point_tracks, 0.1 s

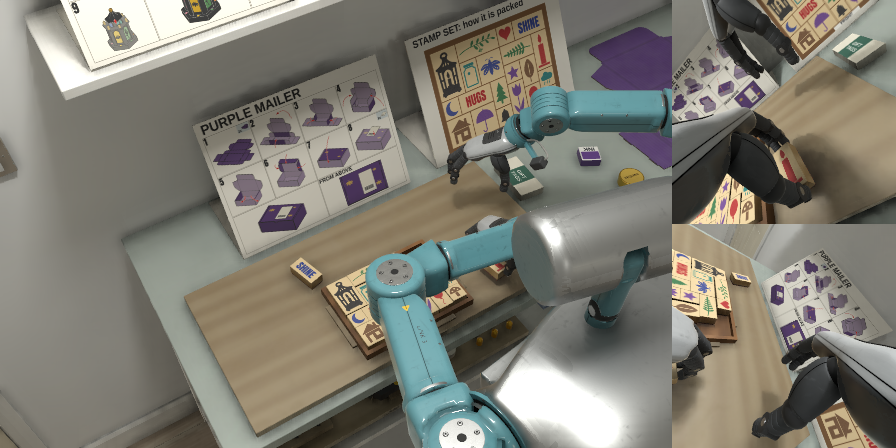R 288 -86 1435, 5 65 76, -95 -21 24, 84, tips 15 -3 124, 21 96 125, 4 96 125. L 307 65 1395, 5 65 76, 61 59 -54, 59, tips 16 -7 125, 21 -81 126, 4 -81 125. Base. Camera 1182, -5 -65 -76
0: (484.4, 136.3, 1.344)
1: (503.7, 185.6, 1.423)
2: (452.6, 175.6, 1.448)
3: (0.015, -0.003, 0.124)
4: (0.021, 0.096, 0.125)
5: (0.004, 0.096, 0.125)
10: (499.5, 216.1, 1.304)
11: (506.6, 268.8, 1.374)
12: (477.4, 244.1, 1.416)
13: (0.016, -0.007, 0.125)
14: (0.021, -0.081, 0.126)
15: (0.004, -0.081, 0.125)
base: (0.000, 0.000, 0.000)

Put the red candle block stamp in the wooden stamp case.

0: (484.3, 136.3, 1.345)
1: (503.7, 185.6, 1.423)
2: (452.4, 175.6, 1.448)
10: (488.7, 205.9, 1.289)
11: (493.3, 257.4, 1.363)
12: (470.2, 237.0, 1.398)
13: (0.016, -0.017, 0.125)
14: (0.020, -0.074, 0.125)
15: (0.004, -0.077, 0.125)
